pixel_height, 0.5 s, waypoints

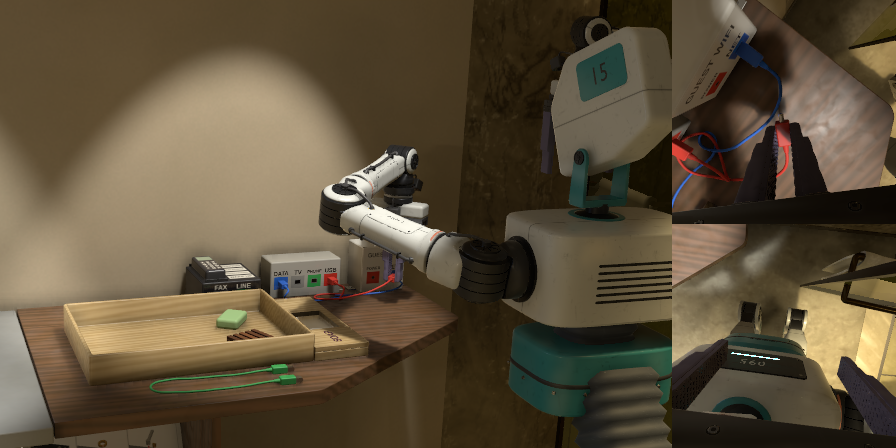R 486 283 1868, 0 100 0, 94 0 35, 128. L 152 574 2064, -1 100 -1, 92 0 -38, 15. Base. Camera 642, 1 22 98, 100 -4 0

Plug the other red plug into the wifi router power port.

R576166359500500500500 L382275055501417500485 B500500500
